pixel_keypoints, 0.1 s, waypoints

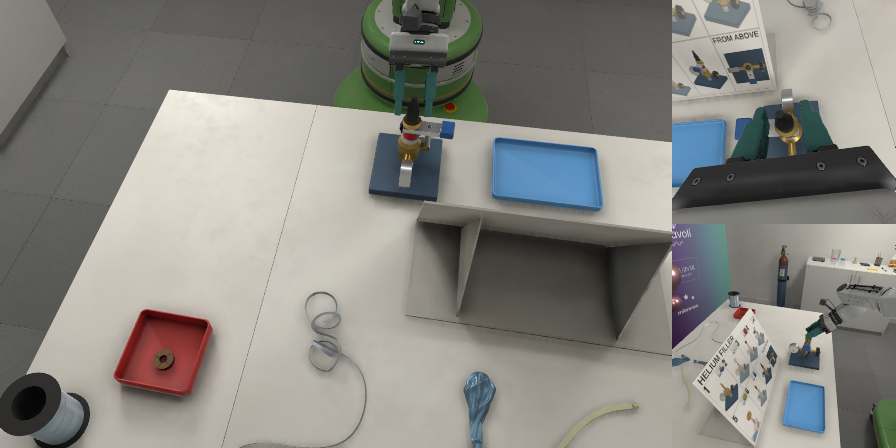R 133 -198 928, -6 98 18, -99 -7 8, 40. Base. Camera 829, -3 -56 -83

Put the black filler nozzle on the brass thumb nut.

R583169489605281487552277489 B500500500
